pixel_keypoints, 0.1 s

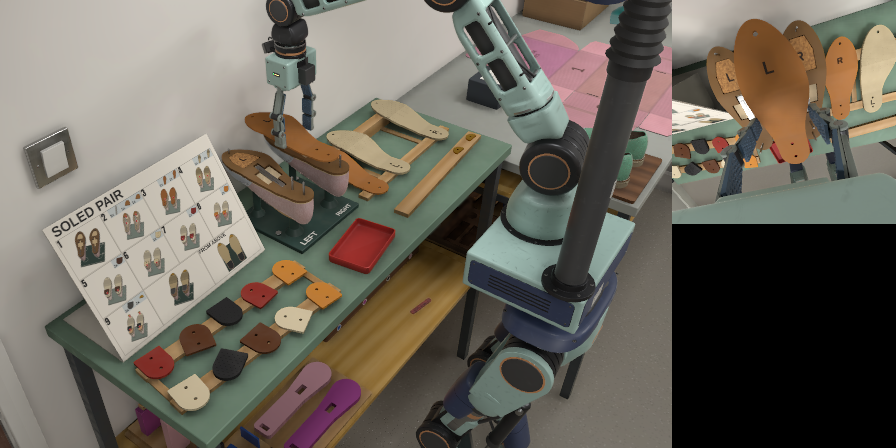R -91 -205 1520, 0 78 62, 60 -50 63, 82. Base. Camera 1006, 0 -78 -62

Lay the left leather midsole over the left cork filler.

R438300480427389482455362479 B500500500
